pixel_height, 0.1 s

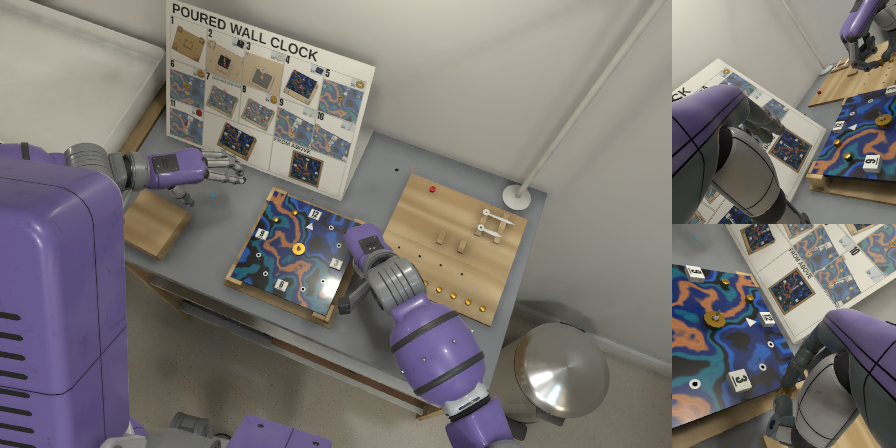R 44 961 329, -2 100 7, -31 -7 95, 1, tips 18 34 106, 18 56 108, 6 43 68, -10 42 60. L -222 894 441, 35 93 12, -88 37 -29, 96, tips 15 9 124, 21 -102 125, 4 -102 125, -12 -103 122. Base. Camera 1033, 0 92 38, 100 0 0

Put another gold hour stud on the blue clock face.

R327255072500489501499t500502499i500497499m500500501r500500500 L213188139t500500500i500500500m500500500r500500500 B500500500
